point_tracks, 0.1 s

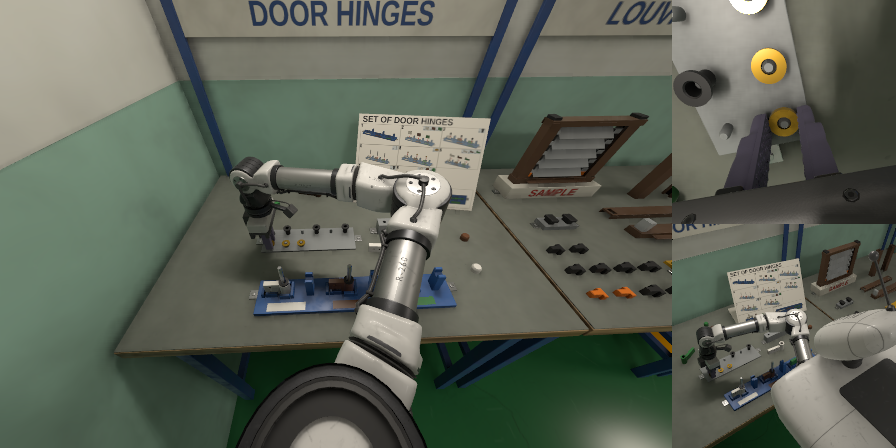R -193 51 656, 0 71 70, 4 70 -71, 23. Base. Camera 519, 0 -72 -69
0: (259.4, 209.5, 0.573)
1: (270.3, 235.1, 0.672)
2: (267.8, 246.1, 0.641)
base: (0.000, 0.000, 0.000)

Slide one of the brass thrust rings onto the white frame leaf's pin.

0: (258.6, 207.2, 0.567)
1: (269.7, 233.7, 0.665)
2: (267.3, 244.0, 0.636)
